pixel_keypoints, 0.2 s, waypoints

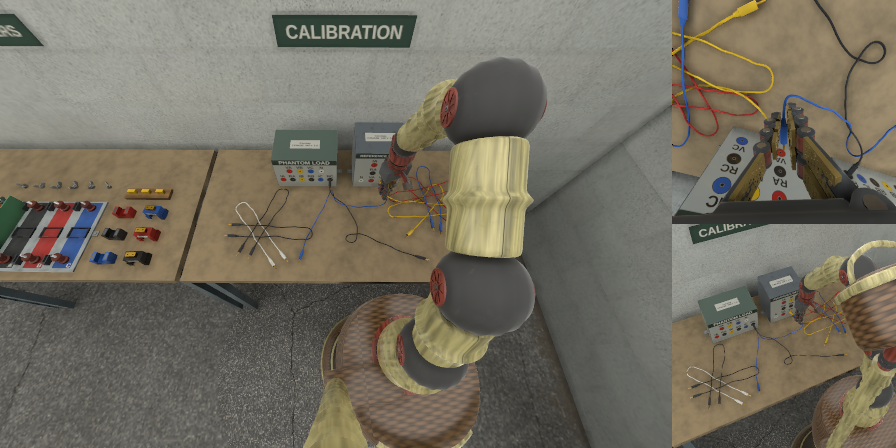R 190 -122 974, -4 40 92, -91 36 -20, 9. Base. Camera 925, 0 -47 -88

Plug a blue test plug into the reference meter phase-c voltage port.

R565420531558446525555446530
